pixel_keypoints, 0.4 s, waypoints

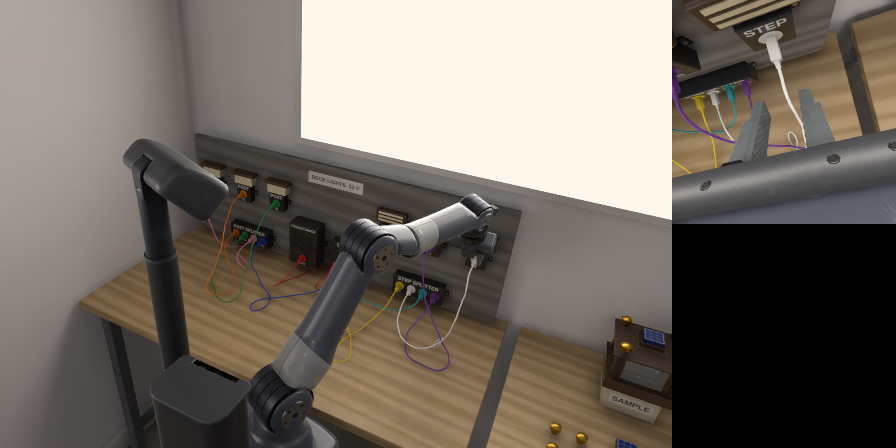R 377 96 1399, 19 56 80, 88 26 -39, 30. Base. Camera 1037, 4 -87 -49

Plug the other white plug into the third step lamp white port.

R615538443604569448626579445 B500500500
